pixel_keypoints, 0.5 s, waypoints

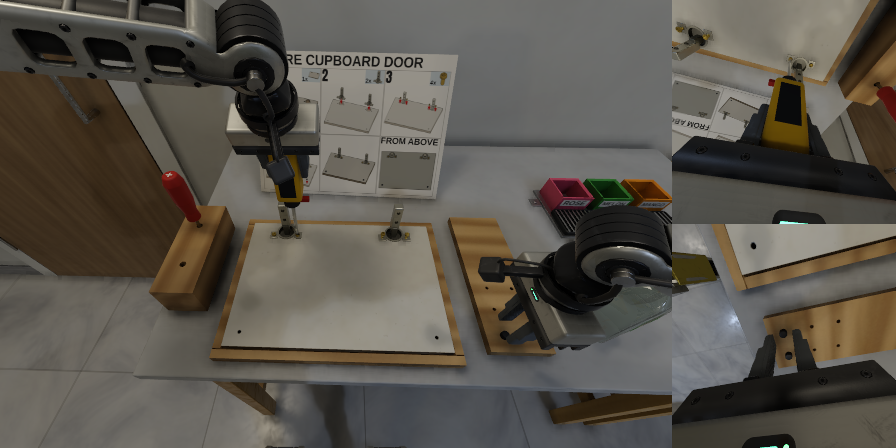R 267 155 428, 0 64 77, 1 -76 64, 25. L -78 -88 455, 0 34 94, -100 0 0, 42. Base. Head 0 50. Camera 1320, 0 -64 -76

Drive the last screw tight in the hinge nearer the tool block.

R722595501680673501669630501 L437339504435418502467417504 B500500500
